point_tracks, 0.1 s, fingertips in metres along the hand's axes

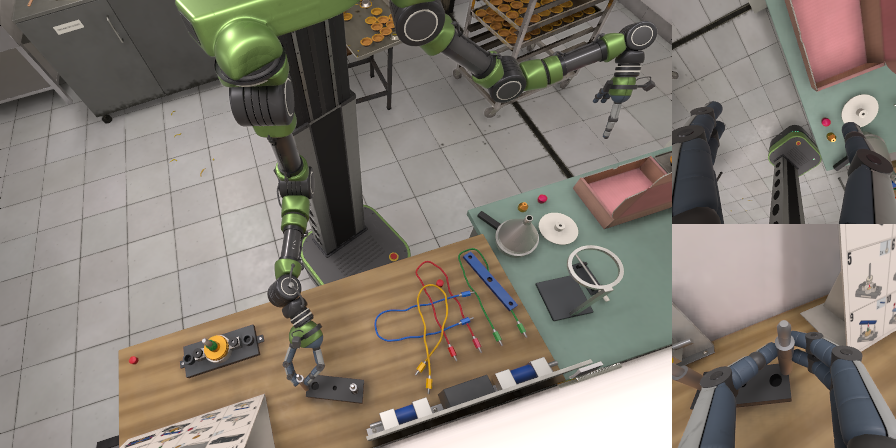R -89 407 1021, -9 100 -4, -98 -8 16, 10, tips 0 -14 143, 12 12 146, -12 14 146. L 841 -340 1223, 15 49 86, -18 86 -47, 126, tips 0 75 145, 12 -74 147, -12 -74 147. Base. Camera 2047, -10 -49 -87
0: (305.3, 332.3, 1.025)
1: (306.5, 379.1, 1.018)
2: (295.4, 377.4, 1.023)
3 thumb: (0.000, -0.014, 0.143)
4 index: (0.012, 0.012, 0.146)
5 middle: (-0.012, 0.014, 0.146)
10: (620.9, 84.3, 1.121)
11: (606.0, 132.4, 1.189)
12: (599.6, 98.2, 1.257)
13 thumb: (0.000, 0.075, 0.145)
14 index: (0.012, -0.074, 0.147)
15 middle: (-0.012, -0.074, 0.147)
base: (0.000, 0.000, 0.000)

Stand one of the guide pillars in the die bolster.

0: (280.6, 330.0, 1.012)
1: (279.7, 377.2, 1.006)
2: (272.3, 376.0, 1.009)
3 thumb: (0.000, 0.012, 0.129)
4 index: (0.012, -0.011, 0.134)
5 middle: (-0.012, -0.011, 0.134)
10: (620.9, 84.3, 1.121)
11: (605.9, 132.4, 1.189)
12: (599.5, 98.2, 1.257)
